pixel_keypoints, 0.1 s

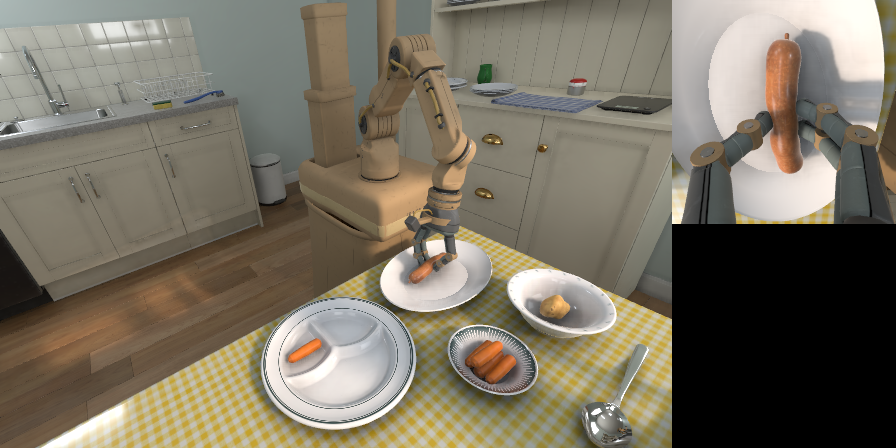R 192 77 677, -5 91 41, -61 -35 71, 15, tips 0 -14 121, 10 15 123, -10 15 123. Camera 458, -8 -86 -50

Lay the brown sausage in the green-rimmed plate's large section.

R604456472600546477588538471t500501499i500497499m500497499
